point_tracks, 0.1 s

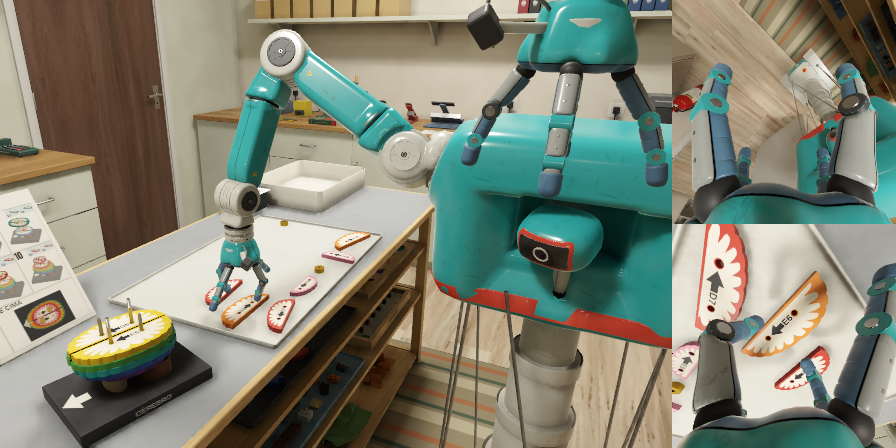R -202 147 1039, -2 93 36, -90 -17 40, 61, tips 0 -37 123, 96 0 108, 0 38 123, -97 0 108. L 189 -53 412, -1 94 35, -89 -17 42, 126, tips 0 73 123, 73 0 123, 0 -73 123, -73 0 123. Base. Camera 550, 1 -94 -35
0: (238.7, 239.6, 0.996)
1: (257.2, 295.3, 1.022)
2: (226.1, 286.7, 1.055)
3: (0.000, -0.037, 0.123)
4: (0.096, 0.000, 0.108)
5: (0.000, 0.038, 0.123)
6: (-0.097, 0.000, 0.108)
10: (582.3, 8.7, 0.371)
11: (469.7, 152.8, 0.443)
12: (655.8, 172.0, 0.382)
13: (0.000, 0.073, 0.123)
14: (0.073, 0.000, 0.123)
15: (0.000, -0.073, 0.123)
16: (-0.073, 0.000, 0.123)
base: (0.000, 0.000, 0.000)

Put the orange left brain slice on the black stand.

0: (238.6, 249.9, 1.004)
1: (257.2, 304.6, 1.031)
2: (225.9, 296.2, 1.062)
5: (0.000, 0.037, 0.123)
6: (-0.096, 0.000, 0.108)
10: (582.4, 8.7, 0.371)
11: (469.8, 152.8, 0.443)
12: (655.9, 171.9, 0.382)
